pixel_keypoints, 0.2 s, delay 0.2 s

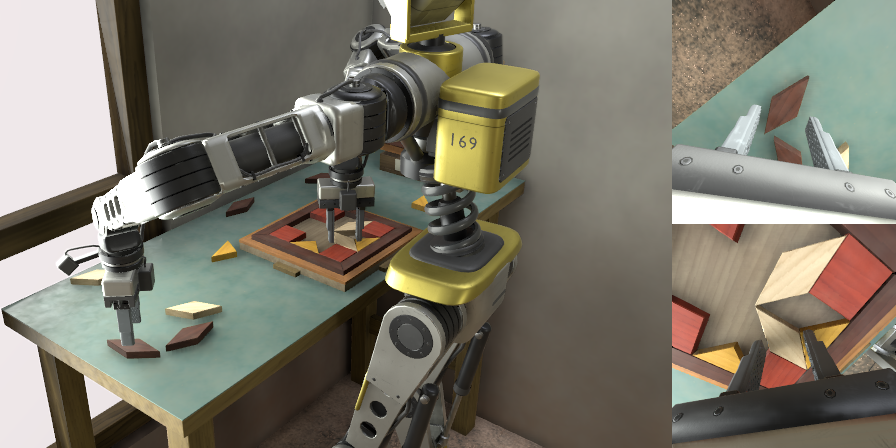R 19 23 1604, -1 89 45, 99 -5 11, 46. L -340 171 1289, -1 89 45, -7 -45 89, 54. Base. Camera 782, 1 -89 -45

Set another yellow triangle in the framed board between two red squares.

R502426495485506496517505495 B500500500
